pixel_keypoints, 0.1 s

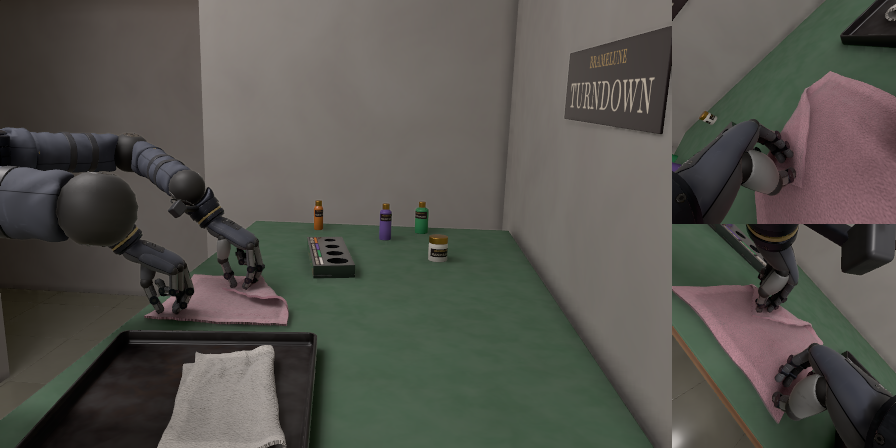R -311 151 1103, 3 97 22, 98 -7 20, 13, tips 15 33 124, 23 61 126, 6 61 126, -10 40 66, -22 39 60. L -198 119 1232, 3 98 21, -99 0 15, 13, tips 15 -33 124, 24 -61 126, 7 -61 125, -10 -41 66, -21 -39 60. Base. Camera 404, 1 -98 -21

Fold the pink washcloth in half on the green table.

R326530501324624501339622500t500500500i500501500m500500500r500500499l501500499 L400503501395587501414587500t500500500i500500500m500500500r500500500l500500499 B500500500
